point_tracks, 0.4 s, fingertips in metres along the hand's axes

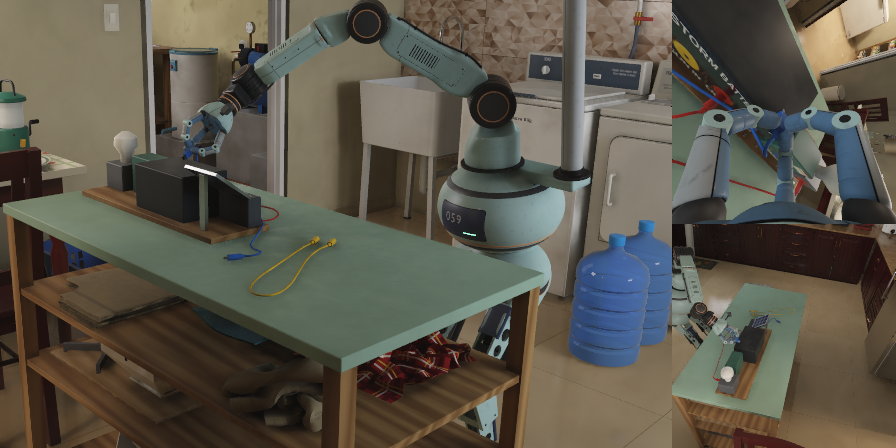R -369 -185 2059, -57 73 -38, -82 -51 25, 8, tips 0 -13 133, 8 5 130, -11 9 133. Base. Camera 565, 3 -96 -28
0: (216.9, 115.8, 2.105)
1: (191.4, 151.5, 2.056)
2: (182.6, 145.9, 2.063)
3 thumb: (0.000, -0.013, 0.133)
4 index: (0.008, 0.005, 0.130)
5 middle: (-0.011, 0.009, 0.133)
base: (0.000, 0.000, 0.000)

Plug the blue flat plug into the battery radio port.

0: (216.7, 122.3, 2.109)
1: (188.4, 155.4, 2.058)
2: (182.4, 151.3, 2.063)
3 thumb: (0.000, -0.011, 0.132)
4 index: (0.008, 0.005, 0.131)
5 middle: (-0.009, 0.005, 0.131)
